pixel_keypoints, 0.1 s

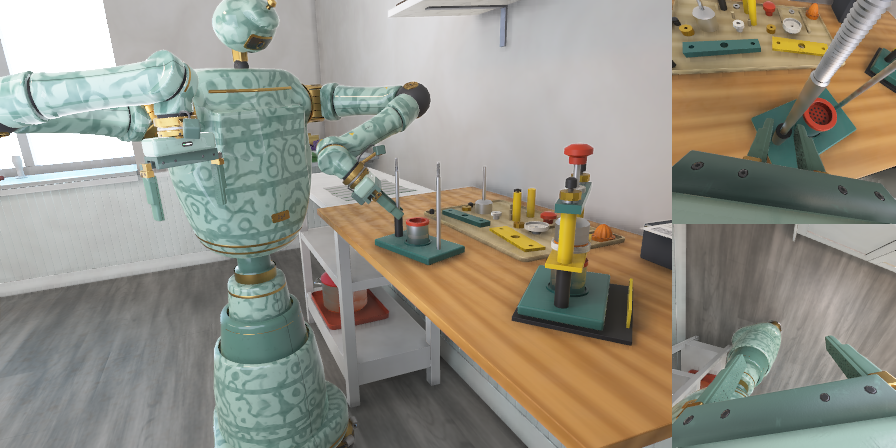R -254 -33 752, 8 96 28, -68 26 -69, 110. L 152 -30 1055, 76 64 12, -9 28 -96, 30. Base. Camera 1241, -7 -96 -28

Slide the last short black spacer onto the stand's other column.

R343368500 L524431500561482500560475500 B500500500
